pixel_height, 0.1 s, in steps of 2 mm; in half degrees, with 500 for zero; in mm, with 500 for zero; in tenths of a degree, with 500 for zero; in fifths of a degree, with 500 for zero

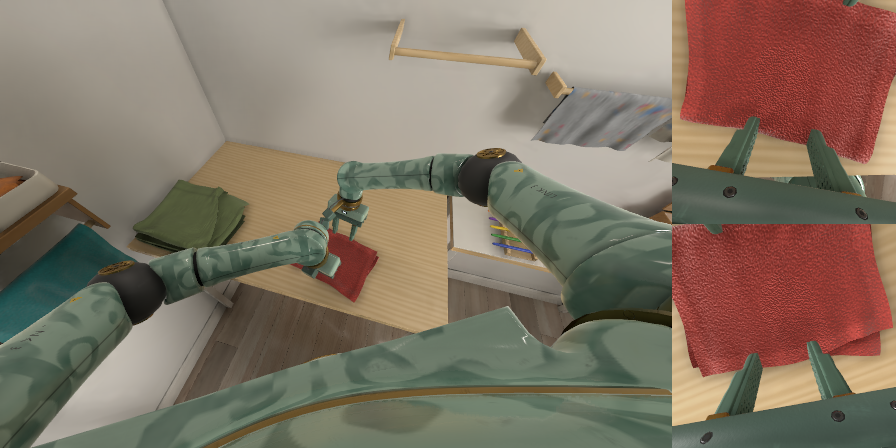R 24 597 392, -9 98 -16, -88 0 47, 48. L -39 599 271, 8 98 18, 88 1 -48, 51. Base. Head -14 54. Camera 1457, 0 81 58, 100 0 0

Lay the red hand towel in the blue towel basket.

R342235421500498499500 L322270420501498500500 B500500500 E500499
